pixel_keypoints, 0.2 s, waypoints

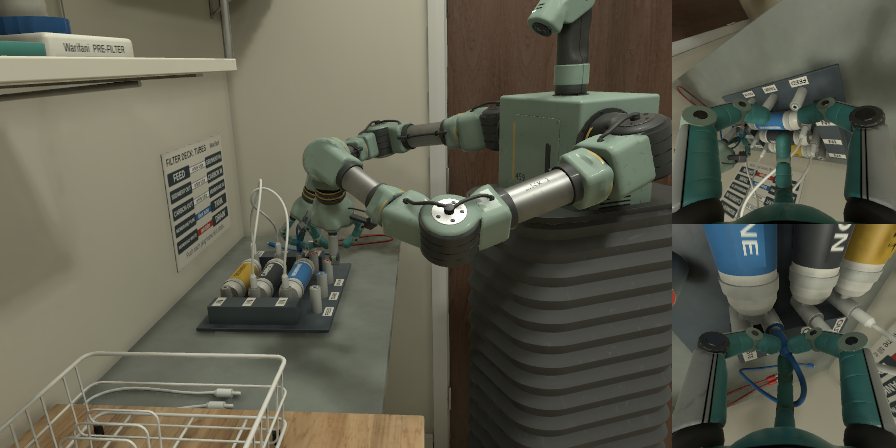R -101 57 1519, -28 81 51, -74 -52 43, 11, tips 0 -12 130, 11 7 131, -12 9 132. L 1 58 1200, 7 75 65, -3 66 -75, 32, tips 0 24 133, 21 -13 132, -21 -13 133. Base. Camera 552, -6 -96 -27

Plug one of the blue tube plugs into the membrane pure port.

R473481503465538504460532501t500503499i493496497m507494497 L495474500t500500500i500500500m500500500 B500500500
